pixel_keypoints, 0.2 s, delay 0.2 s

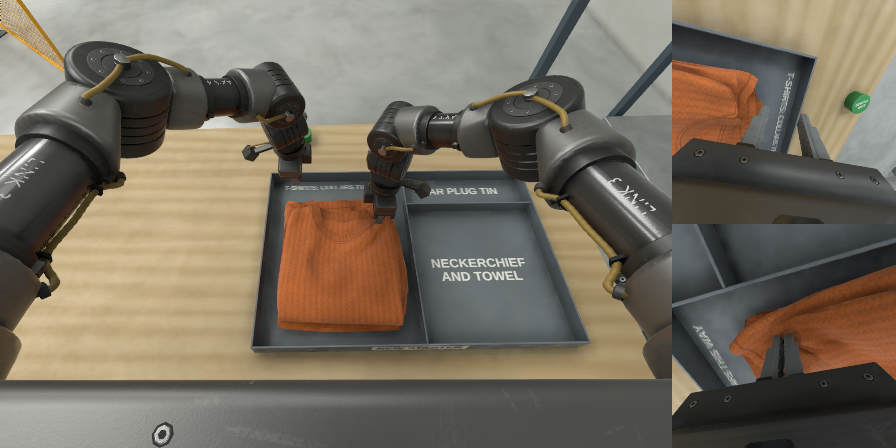R 108 -19 835, 0 53 85, -1 85 -53, 4. L -100 -130 824, -1 28 96, 1 -96 28, 40. Base. Head 0 58. Camera 747, 0 -53 -85

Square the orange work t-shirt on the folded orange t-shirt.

R549440507543477509544492504 L453386500 B500500500
